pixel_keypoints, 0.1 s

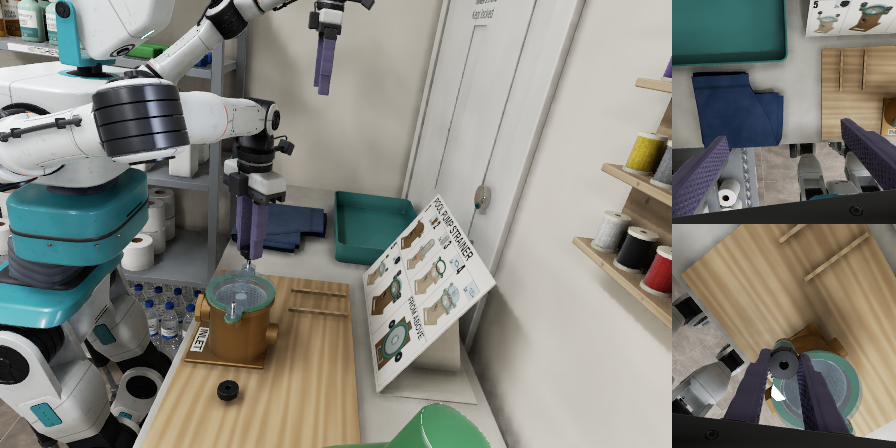R -170 48 864, -13 90 40, 72 37 -58, 30. L -36 -336 1063, -14 91 40, 12 42 -90, 128. Base. Camera 602, 14 -90 -40

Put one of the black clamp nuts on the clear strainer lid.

R417456504407534501419546507 L491213500 B500500500
